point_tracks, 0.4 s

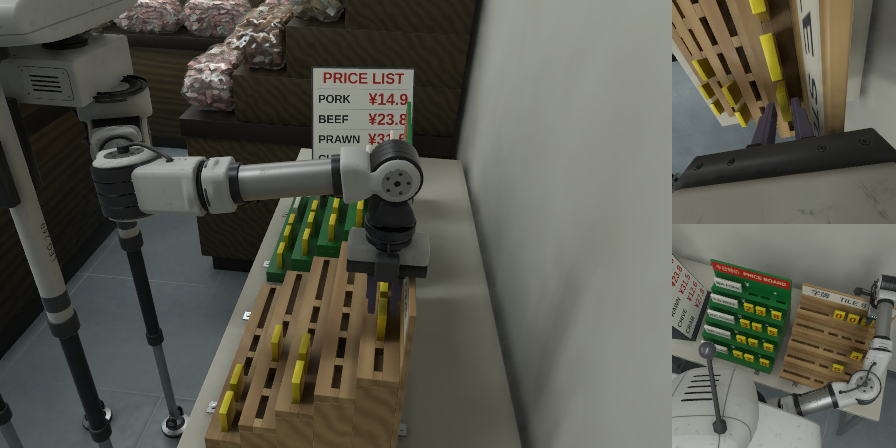R 70 121 773, -2 85 53, 99 8 -8, 22. Base. Camera 783, 3 -84 -54
0: (387.9, 237.4, 0.709)
1: (367.9, 302.5, 0.775)
2: (395.7, 304.9, 0.772)
base: (0.000, 0.000, 0.000)

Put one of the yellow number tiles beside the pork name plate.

0: (388.1, 235.4, 0.707)
1: (375.3, 301.4, 0.772)
2: (388.7, 302.6, 0.771)
